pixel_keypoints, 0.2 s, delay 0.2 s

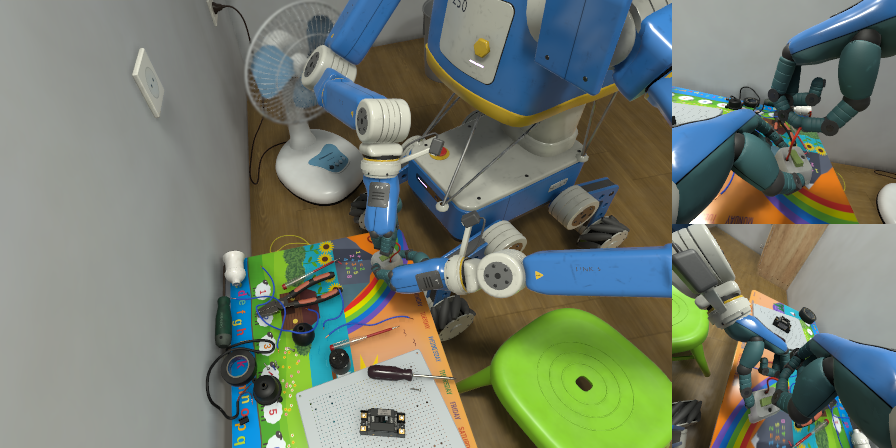R 100 36 772, 22 60 77, -31 79 -53, 0, tips 18 40 107, 19 51 109, 6 45 63. L 102 72 816, -32 -18 93, 88 -42 22, 26, tips 15 -18 124, 15 -73 125, 6 -45 63. Base. Camera 950, -11 -62 -77

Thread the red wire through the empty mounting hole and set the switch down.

R544470508t500505497i501495497m500500500 L584583500559549498545559502t500488498i501511498m500500500 B500500500
